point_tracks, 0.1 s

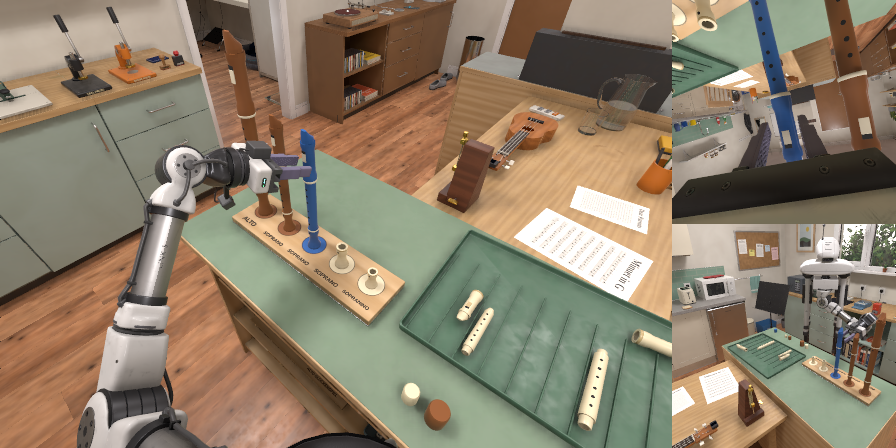R -76 -117 664, 76 -14 64, -59 -56 58, 38. Base. Camera 646, 0 -73 -69
0: (241.6, 166.5, 0.588)
1: (305.2, 171.7, 0.647)
2: (289.9, 158.3, 0.681)
base: (0.000, 0.000, 0.000)

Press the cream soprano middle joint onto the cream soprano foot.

0: (238.2, 174.0, 0.559)
1: (304.1, 180.8, 0.622)
2: (289.4, 165.0, 0.652)
